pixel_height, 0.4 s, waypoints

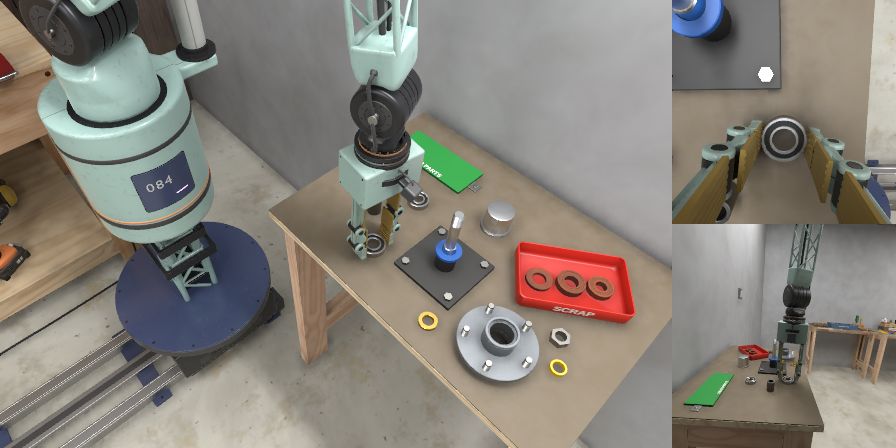R 73 777 583, 0 100 0, -84 0 -54, 51. Base. Camera 805, 0 78 63, 100 0 0

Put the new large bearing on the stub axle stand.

R373239028500500500490 B500500500
